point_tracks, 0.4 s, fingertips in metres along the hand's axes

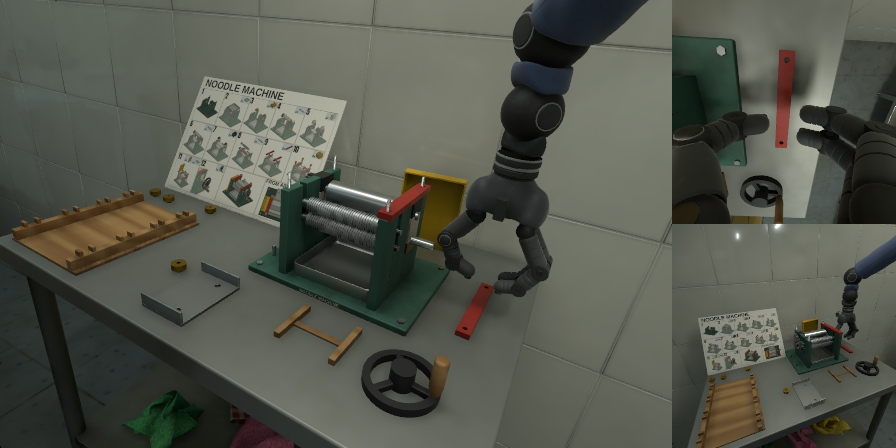R 234 91 655, -9 91 41, 85 29 -44, 33, tips 0 -28 158, 15 27 159, -15 27 160. Camera 1193, 8 -91 -42
0: (502.8, 210.6, 0.605)
1: (466.6, 274.6, 0.667)
2: (500.2, 286.2, 0.643)
3 thumb: (0.000, -0.028, 0.158)
4 index: (0.015, 0.027, 0.159)
5 middle: (-0.015, 0.027, 0.160)

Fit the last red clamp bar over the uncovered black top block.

0: (500.3, 219.6, 0.612)
1: (464.5, 281.8, 0.674)
2: (497.7, 293.8, 0.650)
3 thumb: (0.000, -0.029, 0.158)
5 middle: (-0.015, 0.027, 0.159)
